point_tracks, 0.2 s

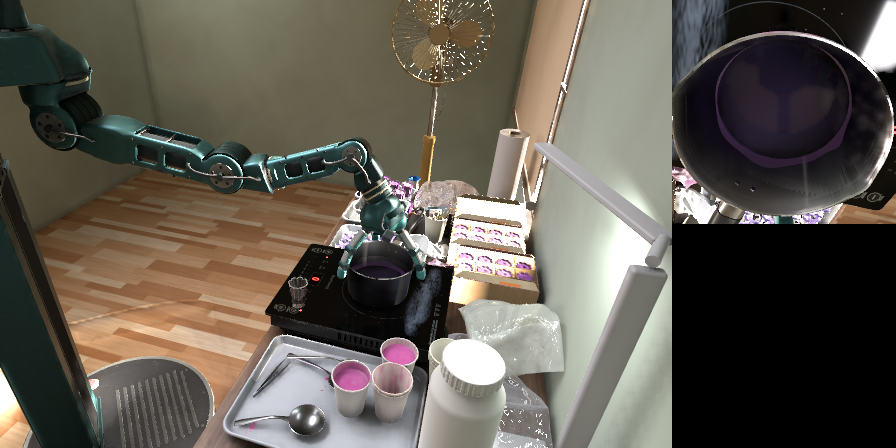R 94 82 971, -2 87 50, -87 -26 42, 148, tips 0 -94 147, 81 47 146, -81 47 146. Camera 687, 1 -87 -50
0: (382.2, 212.1, 0.911)
1: (414.9, 272.8, 0.935)
2: (344.2, 249.8, 1.006)
3: (0.000, -0.094, 0.147)
4: (0.081, 0.047, 0.146)
5: (-0.081, 0.047, 0.146)

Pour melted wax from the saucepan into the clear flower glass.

0: (381.7, 216.5, 0.916)
1: (414.5, 276.7, 0.940)
2: (344.2, 253.7, 1.011)
